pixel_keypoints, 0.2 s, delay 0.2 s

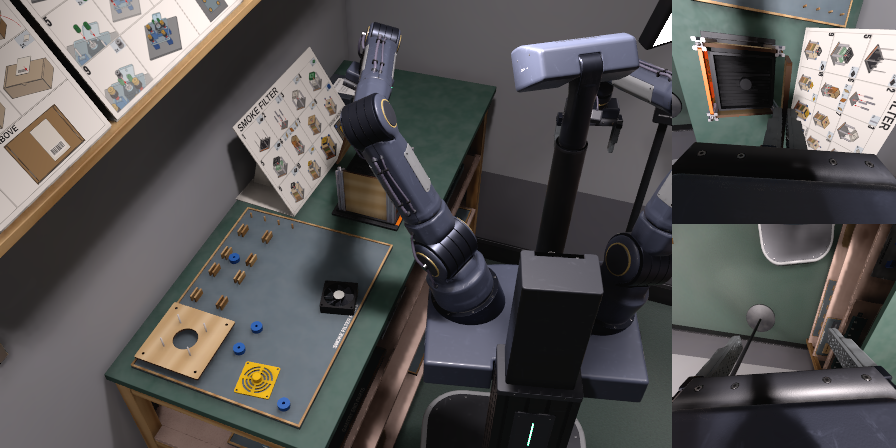R 580 -184 1668, 7 71 70, -99 -6 15, 110. L 58 -282 1786, -21 60 77, -89 -44 10, 5. Base. Camera 1345, -7 -71 -70

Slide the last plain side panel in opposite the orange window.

R754318500774383500716380500 L539283502524335501529339502
